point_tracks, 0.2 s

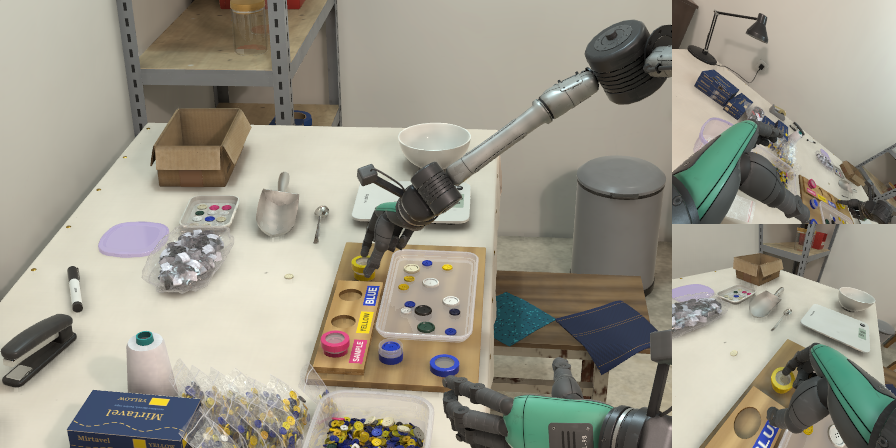R 52 58 1744, -40 83 38, -5 -44 90, 33, tips 15 14 124, 15 80 125, 6 44 74, -9 40 66, -21 39 59. L 174 157 1075, -22 -26 94, 97 -17 18, 96, tips 15 12 123, 21 -106 124, 4 -106 125, -13 -107 122, -28 -104 102. Camera 912, -4 -89 -46
0: (397.4, 196.9, 1.698)
1: (367.8, 265.8, 1.720)
2: (365.2, 250.7, 1.768)
3: (0.015, 0.014, 0.124)
4: (0.015, 0.080, 0.125)
5: (0.006, 0.044, 0.074)
6: (-0.009, 0.040, 0.066)
7: (-0.021, 0.039, 0.059)
10: (556.0, 430.1, 0.963)
11: (559.6, 365.8, 1.086)
12: (452.4, 388.7, 1.065)
13: (0.015, 0.012, 0.123)
14: (0.021, -0.106, 0.124)
15: (0.004, -0.106, 0.125)
16: (-0.013, -0.107, 0.122)
17: (-0.028, -0.104, 0.102)

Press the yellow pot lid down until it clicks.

0: (398.2, 201.2, 1.694)
1: (368.6, 270.2, 1.716)
2: (365.9, 255.0, 1.764)
